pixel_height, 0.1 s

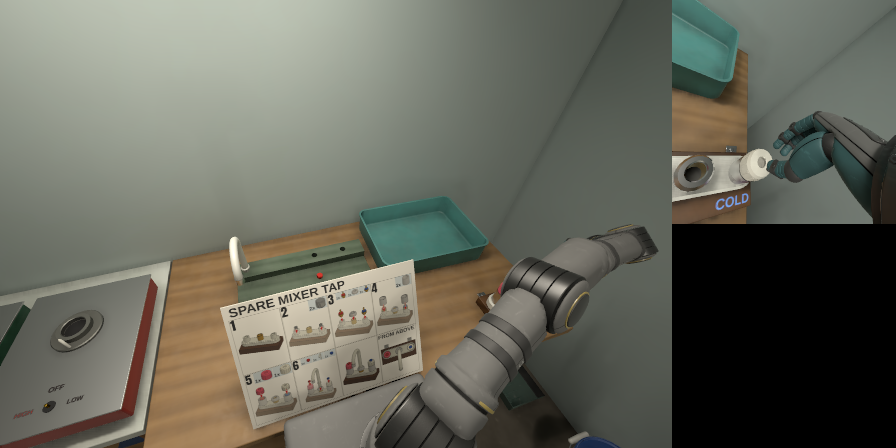R 605 593 480, 0 100 0, 39 0 92, 16, tips 13 25 104, 20 54 106, 5 53 105. Base. Camera 760, 0 68 73, 100 0 0

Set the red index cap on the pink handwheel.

R560263167500500500501t500499501i500502501m500500500 B500500500
